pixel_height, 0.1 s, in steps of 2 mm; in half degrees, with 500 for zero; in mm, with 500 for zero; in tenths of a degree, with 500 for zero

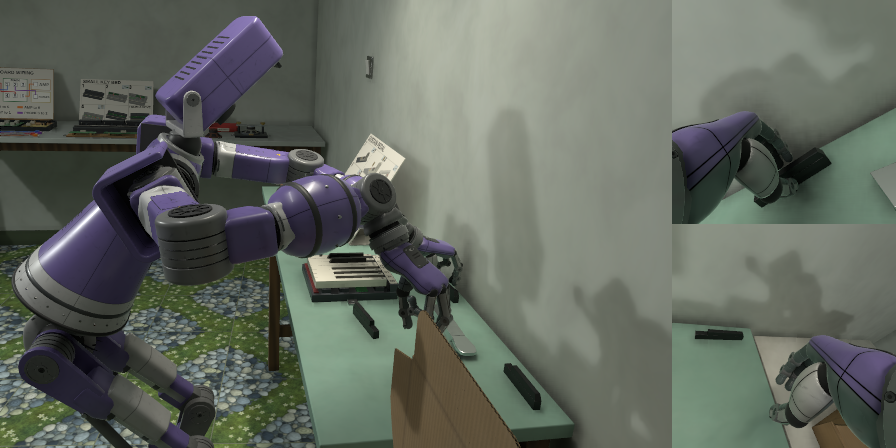R 158 442 826, 0 100 -1, 82 0 -57, 27, tips 15 26 125, 24 68 126, 6 68 125, -10 40 66. L 297 565 1282, 29 95 9, -91 30 -28, 22, tips 15 -28 124, 23 -65 125, 6 -65 125, -10 -41 66. Base. Camera 1415, 1 32 95, 100 -5 0

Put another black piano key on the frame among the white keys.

Rt500501500i500500499m500500500r500500499 L445281425500500500490t500495500i500505500m500505500r500500500
